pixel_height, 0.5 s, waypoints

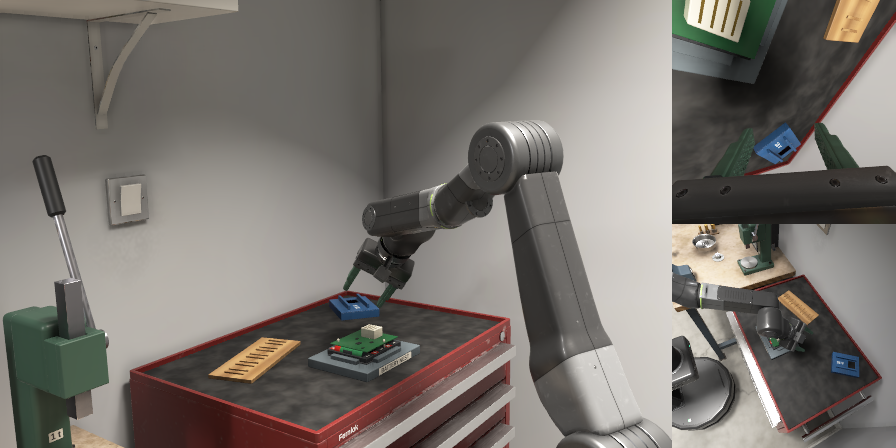R 49 392 1443, -40 75 52, -87 -48 2, 68. Base. Camera 492, 0 17 99, 100 3 0

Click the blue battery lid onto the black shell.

R361287100541429442500 B500500500
